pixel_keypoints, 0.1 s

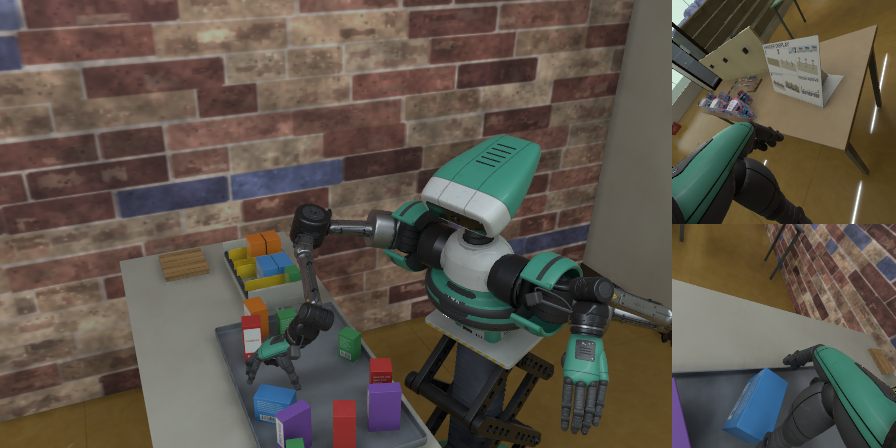R -147 375 1464, 0 89 45, -96 -11 24, 96, tips 15 -12 123, 24 105 125, 7 106 125, -10 40 66, -21 39 59. L 443 342 1173, 2 90 44, 31 -42 85, 96, tips 15 12 123, 21 -106 124, 4 -106 125, -13 -107 122, -28 -104 102. Base. Camera 1914, 0 -90 -44

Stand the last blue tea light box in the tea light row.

R436679502t500500500i500500500m500500500l500500500 L739690500 B500500500
